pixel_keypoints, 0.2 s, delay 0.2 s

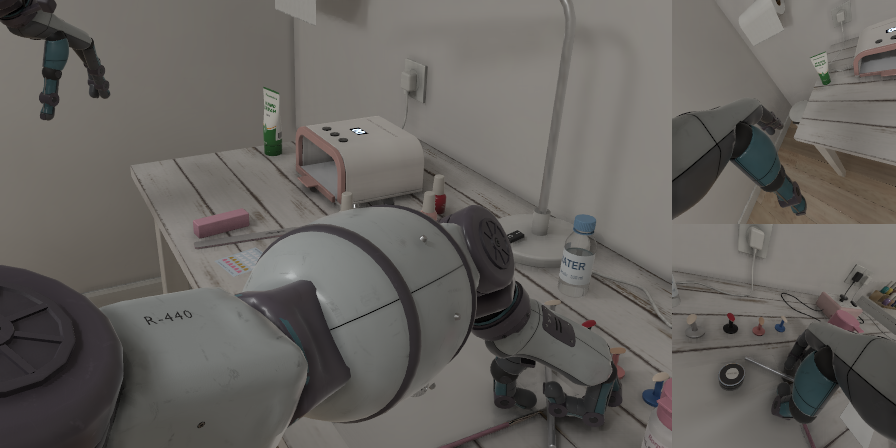R 238 210 764, 4 80 59, 97 11 -21, 14, tips 24 33 132, 26 80 135, 8 54 93. L -460 -220 1212, -1 90 44, -33 42 -85, 119, tips 21 13 152, 30 -130 154, 6 -130 154. Camera 524, 1 -90 -44

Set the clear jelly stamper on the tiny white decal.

R728671502697781501724788503t500505500i501498501m500500500 L229209500
